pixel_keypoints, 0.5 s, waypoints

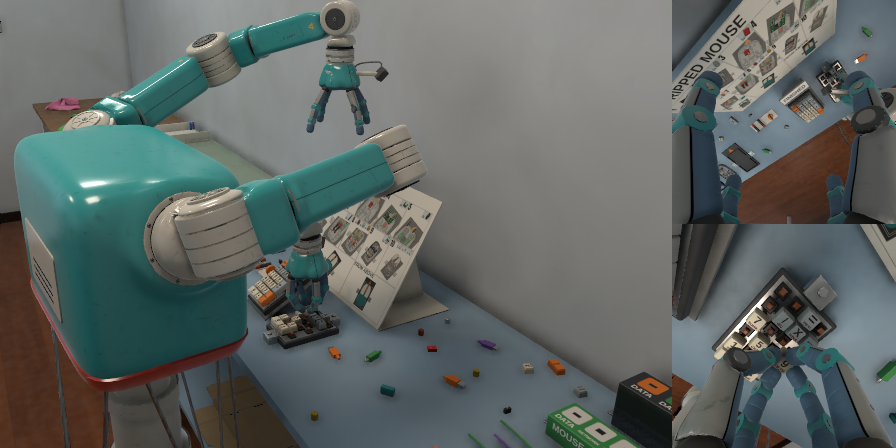R -57 167 1305, 0 93 37, 49 32 -81, 11, tips 0 -12 123, 12 0 122, 0 12 124, -13 0 123. L 7 -214 1351, -1 93 37, 57 30 -76, 126, tips 0 73 123, 73 0 123, 0 -73 123, -73 0 123. Base. Camera 702, 1 -93 -37

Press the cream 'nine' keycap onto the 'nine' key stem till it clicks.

R471554508470629504475635511t500507497i493500497m499489495r510500495 L503263500 B500500500
